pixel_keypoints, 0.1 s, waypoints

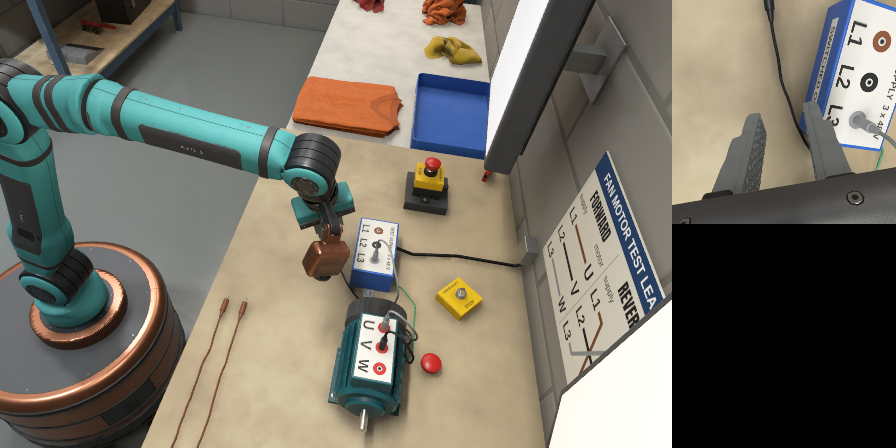R -13 12 933, 12 49 86, 95 -32 5, 30. Camera 837, 6 -67 -74

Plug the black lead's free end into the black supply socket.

R493459561483494564504491562
